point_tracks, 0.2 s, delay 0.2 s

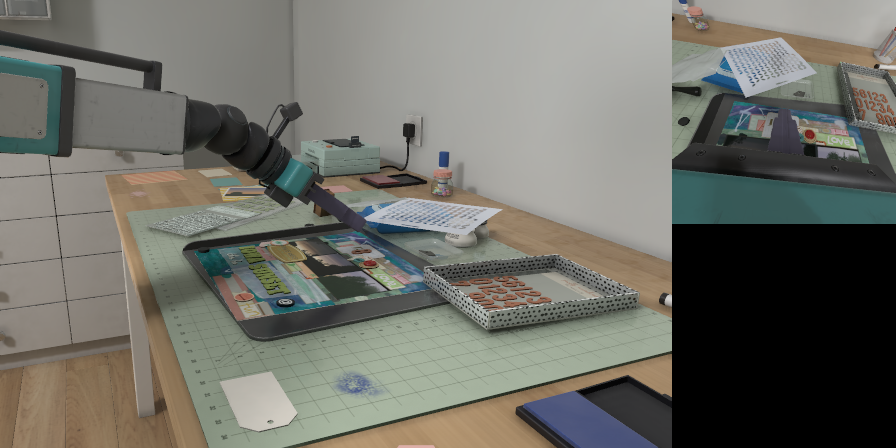R 33 -3 1019, 73 50 46, 39 25 -89, 0. Camera 336, 0 -96 -27
0: (299.8, 182.5, 0.964)
1: (352.4, 219.4, 1.028)
2: (357.4, 222.4, 1.010)

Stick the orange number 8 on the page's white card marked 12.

0: (277.0, 143.1, 0.932)
1: (327.8, 181.6, 1.014)
2: (342.3, 188.8, 0.961)
